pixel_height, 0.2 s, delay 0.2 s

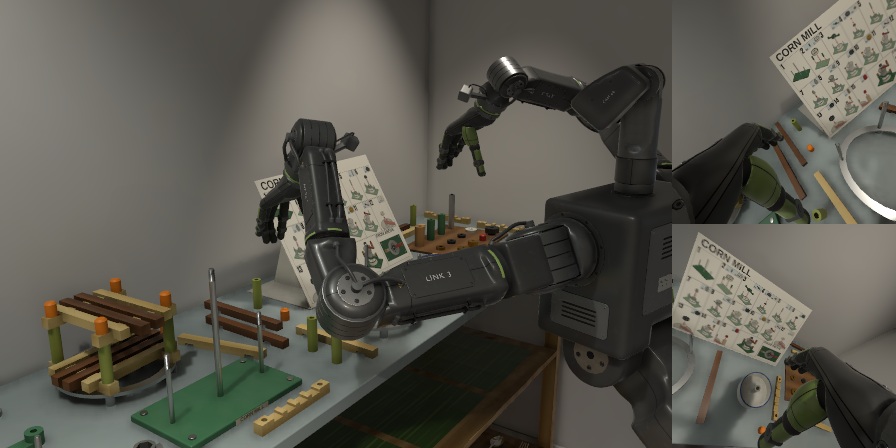R 268 263 1433, 0 100 0, -60 0 80, 96, tips 15 -12 123, 21 106 124, 4 106 125, -13 107 122, -28 104 102. L -79 346 1181, 11 99 4, 68 -5 -73, 96, tips 15 12 123, 21 -106 124, 4 -106 125, -13 -107 122, -28 -104 102. Base. Camera 545, -1 26 97, 100 2 0

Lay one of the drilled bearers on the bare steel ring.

R460166282500500500500 L303225213497502507500 B500500500
